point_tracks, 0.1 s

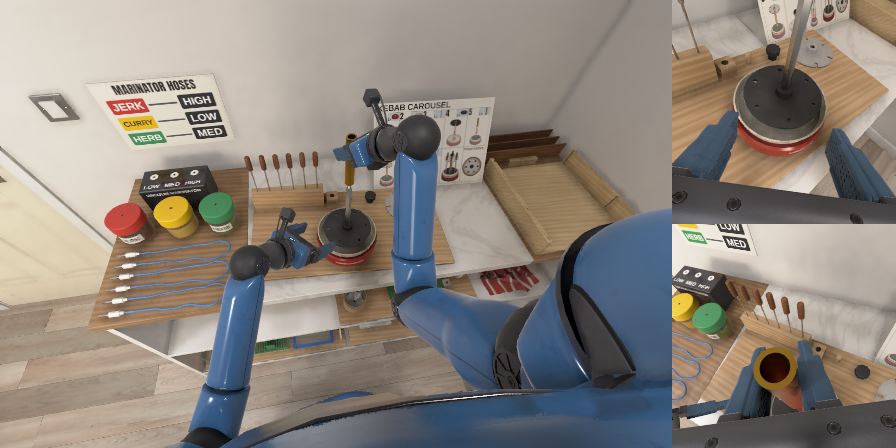R 22 -168 680, -50 -12 86, 77 -52 37, 28. L -51 35 757, 52 -19 83, 78 51 -37, 85. Base. Camera 1709, 0 -59 -81
0: (377.0, 144.2, 0.577)
1: (336.5, 154.2, 0.671)
2: (352.4, 145.3, 0.689)
10: (284.1, 249.2, 0.657)
11: (330.9, 247.7, 0.738)
12: (300.0, 226.2, 0.777)
base: (0.000, 0.000, 0.000)

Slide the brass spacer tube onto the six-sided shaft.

0: (376.8, 146.3, 0.580)
1: (338.2, 154.9, 0.676)
2: (350.6, 147.9, 0.690)
10: (284.1, 249.2, 0.657)
11: (331.0, 247.7, 0.738)
12: (300.0, 226.3, 0.777)
